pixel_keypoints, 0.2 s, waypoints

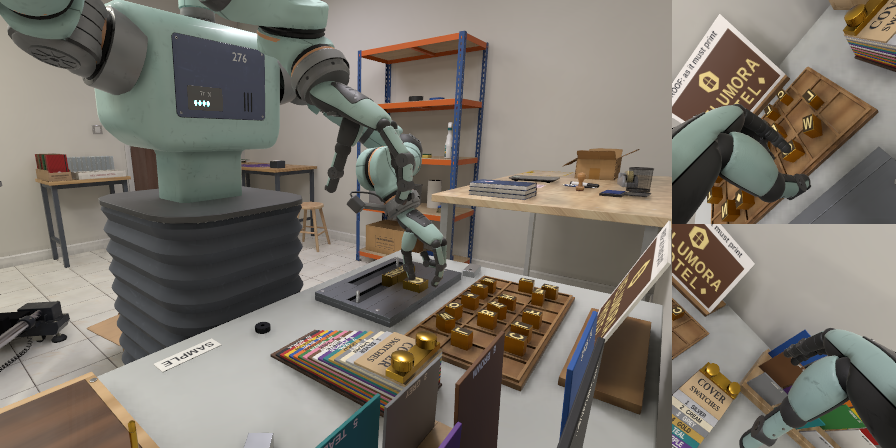R 33 -39 415, 0 98 22, 76 14 -63, 81, tips 13 -10 103, 18 89 104, 3 90 105. L 148 90 643, 1 97 23, -76 -14 63, 17, tips 13 -19 104, 13 -61 105, 6 -37 62. Base. Camera 303, 0 -98 -22

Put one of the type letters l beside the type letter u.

R530271501 L606482424590589429615599421t500500500i500501500m500500500 B500500500
